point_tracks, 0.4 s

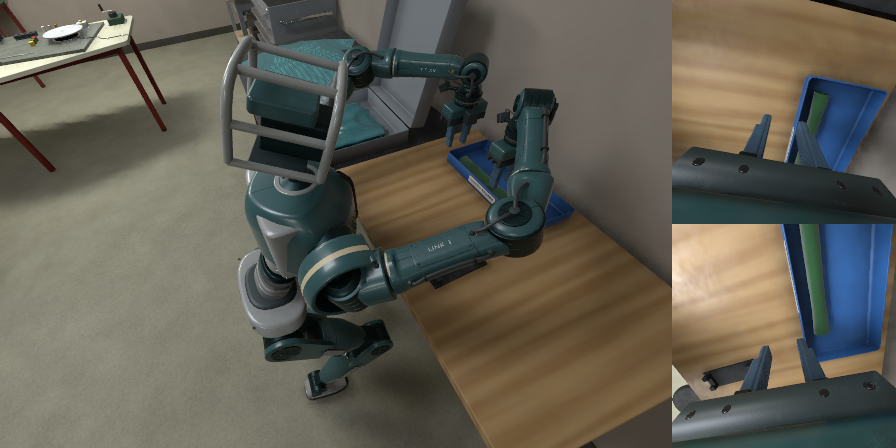R 428 -112 807, 7 66 75, 94 -30 16, 36. L 360 -251 934, 7 65 76, 95 -28 15, 36. Base. Camera 710, -7 -64 -76
0: (517.3, 139.9, 0.716)
1: (491.1, 182.5, 0.802)
2: (509.6, 176.6, 0.811)
10: (465.0, 101.7, 0.843)
11: (463.4, 137.2, 0.938)
12: (446.7, 141.6, 0.930)
base: (0.000, 0.000, 0.000)

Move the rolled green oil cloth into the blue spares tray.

done
